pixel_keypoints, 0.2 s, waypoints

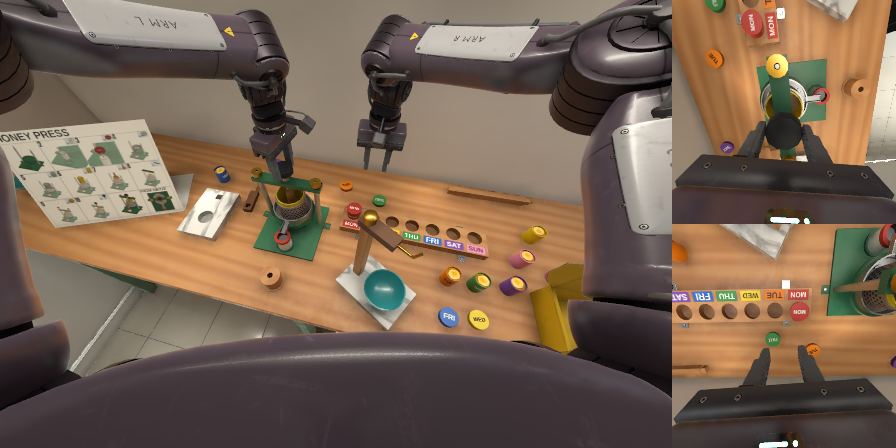R 109 -162 621, 0 54 84, -99 -14 9, 39. L -138 -146 585, 0 54 84, -42 76 -49, 51. Base. Camera 656, 0 -54 -84

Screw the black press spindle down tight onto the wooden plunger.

R546353500 L436354500437424512457408489 B500500500
